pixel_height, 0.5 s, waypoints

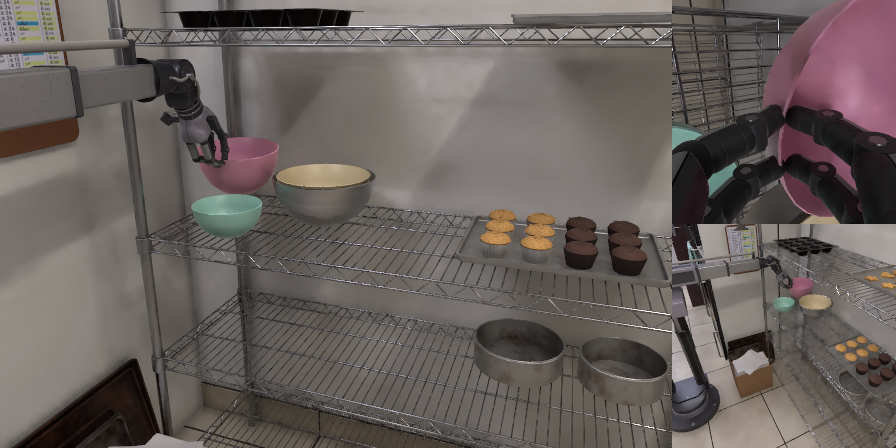R -292 297 1357, 19 83 52, 28 -56 78, 0, tips 20 -5 146, 18 9 147, -18 8 147, -18 -7 145. Camera 448, 0 32 95, 100 1 0

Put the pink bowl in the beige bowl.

R243139203532511484500t498511494i500480490m500480490r500516492
